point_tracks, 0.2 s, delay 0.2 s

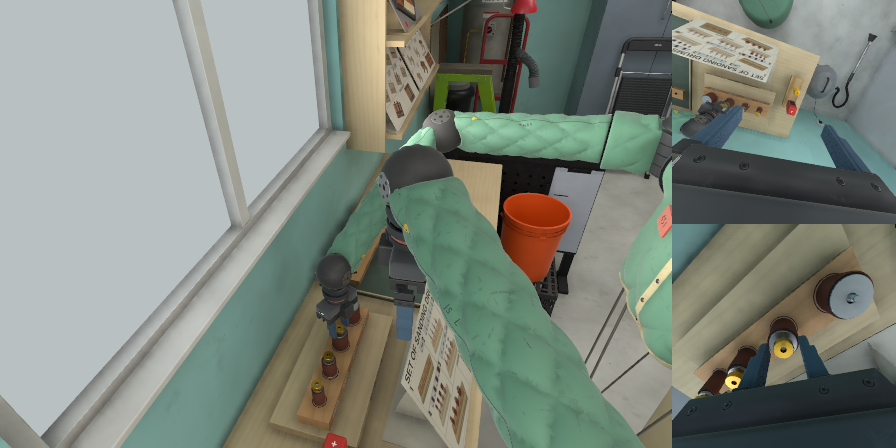R 9 284 1160, 7 80 59, 68 -47 57, 41. L 111 115 637, 7 81 59, -26 58 -77, 110. Base. Camera 1058, -6 -80 -59
0: (335.5, 295.8, 1.089)
1: (330.8, 333.4, 1.143)
2: (345.6, 319.9, 1.178)
10: (411.9, 237.0, 0.566)
11: (402.8, 333.6, 0.587)
12: (413.6, 270.7, 0.687)
base: (0.000, 0.000, 0.000)

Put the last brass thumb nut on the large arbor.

0: (335.3, 293.6, 1.085)
1: (330.5, 331.5, 1.139)
2: (345.5, 318.0, 1.173)
10: (411.8, 237.0, 0.566)
11: (402.8, 333.6, 0.587)
12: (413.6, 270.7, 0.687)
